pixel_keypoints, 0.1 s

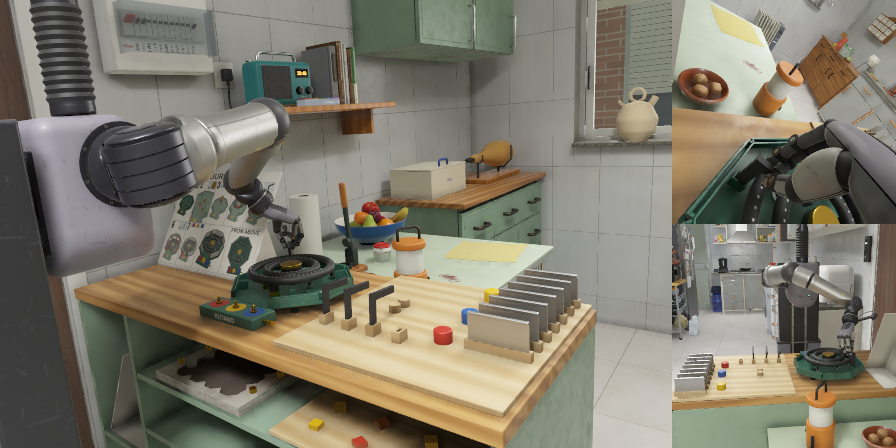R -115 48 1264, 8 92 38, 99 -10 5, 4, tips 13 30 105, 21 47 106, 5 47 106, -8 36 47. Base. Camera 390, -8 -98 -20

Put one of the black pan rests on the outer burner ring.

R447455499446526499458523499t500497500i500503500m500503500 B500500500
